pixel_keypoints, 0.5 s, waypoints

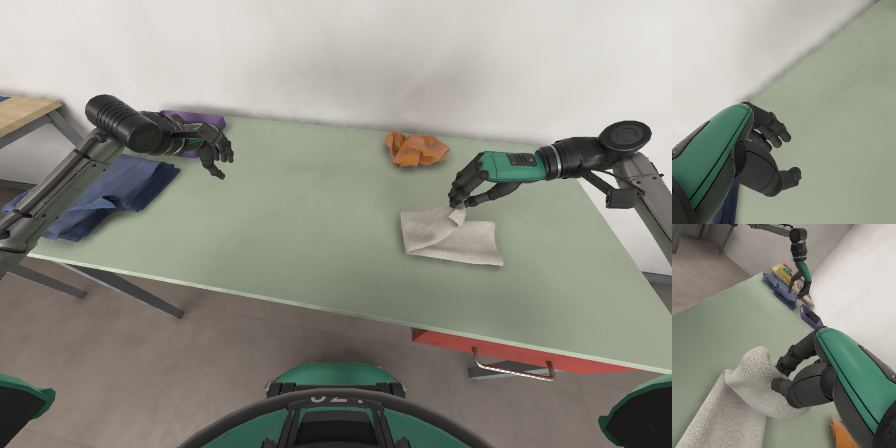R 259 -46 467, -38 51 78, -91 -35 -21, 3, tips 16 39 124, 21 57 127, 9 56 128, -13 47 121, -28 49 110. L -266 -138 532, 1 47 88, -8 88 -46, 36, tips 15 -21 124, 21 -72 126, 4 -72 125, -13 -72 122, -28 -75 109. Base. Head 0 46. Camera 1289, 0 -60 -80

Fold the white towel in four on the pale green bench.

R696432561638486544632482546t505542474i498471486m495483491r500500500l500500500 L359346501384423503391401497t500500500i500500500m500500500r500500500l500500500 B500500500
